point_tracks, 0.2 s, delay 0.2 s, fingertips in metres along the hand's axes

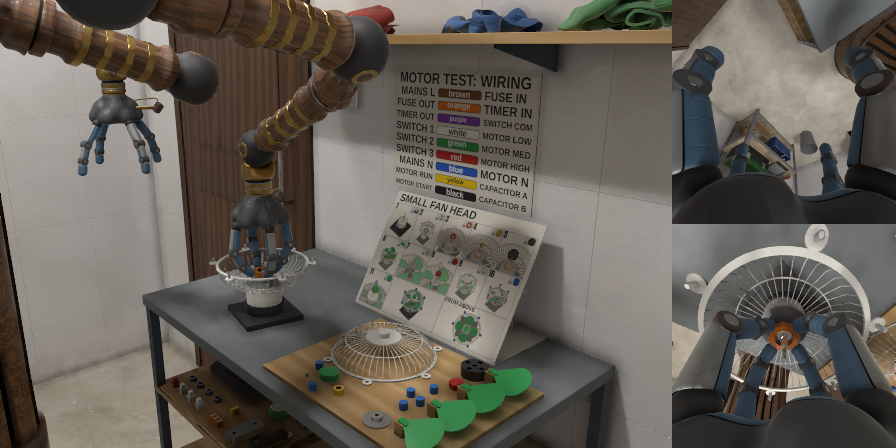R -171 102 1463, 1 96 28, 44 25 -86, 41, tips 0 -31 178, 30 0 178, 0 30 178, -29 0 178. L -570 -163 1662, 1 96 28, 77 17 -62, 195, tips 0 110 179, 110 0 179, 0 -110 179, -110 0 179. Base. Camera 634, -1 -96 -28
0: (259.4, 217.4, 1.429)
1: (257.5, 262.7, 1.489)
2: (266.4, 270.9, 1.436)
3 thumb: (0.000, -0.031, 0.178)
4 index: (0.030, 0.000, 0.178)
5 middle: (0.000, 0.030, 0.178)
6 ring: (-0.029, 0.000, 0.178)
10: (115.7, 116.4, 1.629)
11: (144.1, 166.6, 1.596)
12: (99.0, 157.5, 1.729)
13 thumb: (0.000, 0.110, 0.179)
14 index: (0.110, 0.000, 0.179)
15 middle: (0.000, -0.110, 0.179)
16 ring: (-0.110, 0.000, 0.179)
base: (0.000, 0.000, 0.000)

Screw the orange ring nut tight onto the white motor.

0: (259.7, 220.8, 1.430)
1: (258.8, 266.9, 1.484)
2: (265.4, 273.2, 1.444)
3 thumb: (0.000, -0.019, 0.173)
4 index: (0.014, -0.001, 0.171)
5 middle: (0.000, 0.013, 0.171)
6 ring: (-0.015, 0.001, 0.172)
10: (115.7, 116.4, 1.628)
11: (144.1, 166.6, 1.596)
12: (99.0, 157.4, 1.729)
base: (0.000, 0.000, 0.001)
